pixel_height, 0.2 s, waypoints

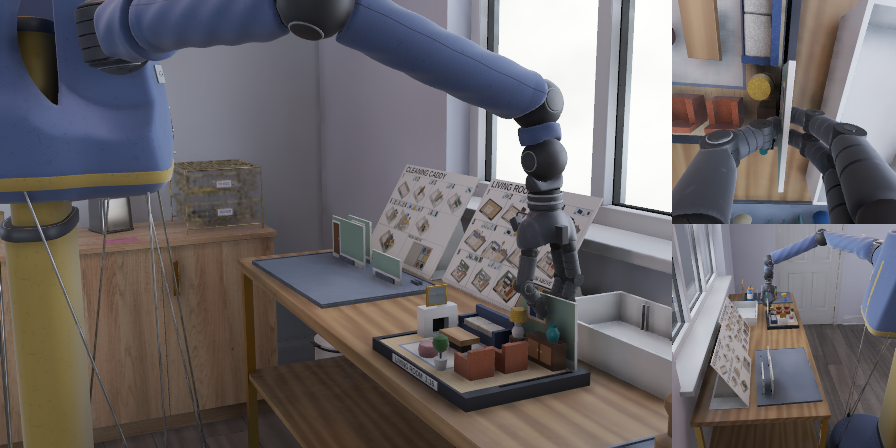R 369 390 1301, 6 100 1, 91 -6 42, 0, tips 0 -12 176, 15 11 178, -15 10 178. Base. Camera 508, 0 18 98, 100 2 0

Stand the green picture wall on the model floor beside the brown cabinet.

R548308113502500501500t500519490i500484493m500484493 B500500500
